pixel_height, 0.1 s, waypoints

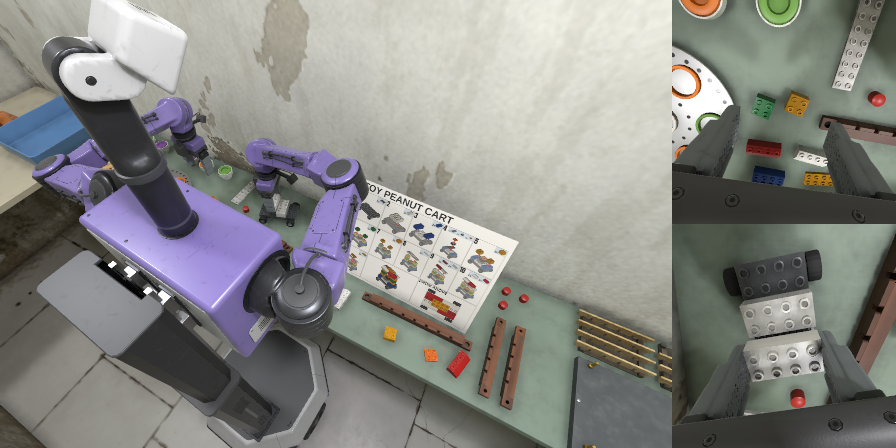R -216 820 730, 0 100 0, -16 0 -99, 63. L -466 746 821, 0 100 0, 87 -1 -50, 78. Base. Camera 896, 0 79 61, 100 0 0

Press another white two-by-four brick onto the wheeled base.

R273203062500500500490 L199165151 B500500501
